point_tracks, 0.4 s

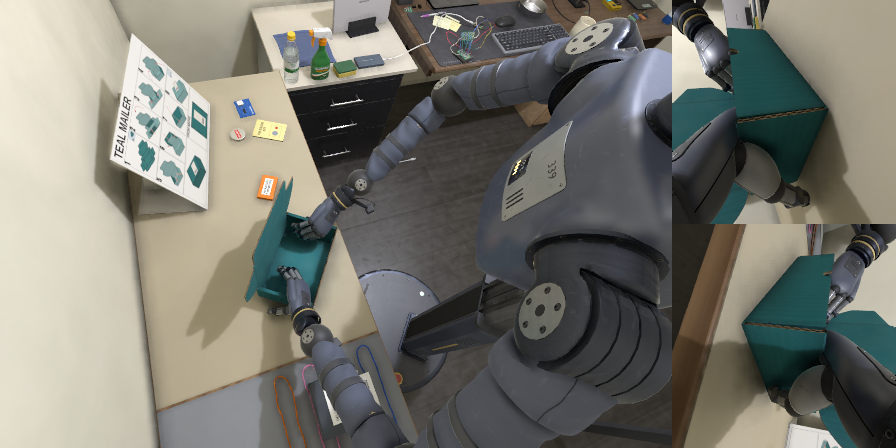R -100 11 991, -80 13 59, -20 86 -46, 17, tips 17 31 124, 20 64 124, 4 61 124, -12 61 121, -28 63 109. L -154 186 904, -78 6 62, -30 84 -45, 89, tips 15 4 124, 21 -100 126, 4 -101 125, -13 -102 122, -27 -101 104. Base. Camera 1747, 12 -43 -90
0: (333.3, 221.3, 0.920)
1: (302.7, 221.5, 1.000)
2: (299.7, 232.3, 0.982)
3: (0.017, 0.031, 0.124)
4: (0.020, 0.064, 0.124)
5: (0.004, 0.061, 0.124)
6: (-0.012, 0.061, 0.121)
7: (-0.028, 0.063, 0.109)
10: (310.7, 295.4, 0.830)
11: (270.1, 311.4, 0.879)
12: (285.4, 273.6, 0.929)
13: (0.015, 0.004, 0.124)
14: (0.021, -0.100, 0.126)
15: (0.004, -0.101, 0.125)
16: (-0.013, -0.102, 0.122)
17: (-0.027, -0.101, 0.104)
base: (0.000, 0.000, 0.000)

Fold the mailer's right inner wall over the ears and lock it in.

0: (332.1, 219.9, 0.917)
1: (302.0, 222.9, 0.996)
2: (300.1, 228.6, 0.986)
3: (0.020, 0.068, 0.107)
4: (0.020, 0.048, 0.119)
5: (0.004, 0.048, 0.120)
6: (-0.012, 0.056, 0.119)
7: (-0.028, 0.061, 0.109)
10: (309.9, 296.6, 0.845)
11: (269.7, 312.4, 0.892)
12: (283.9, 277.1, 0.943)
13: (0.016, 0.004, 0.124)
14: (0.027, -0.090, 0.127)
16: (-0.012, -0.101, 0.122)
base: (0.000, 0.000, 0.001)
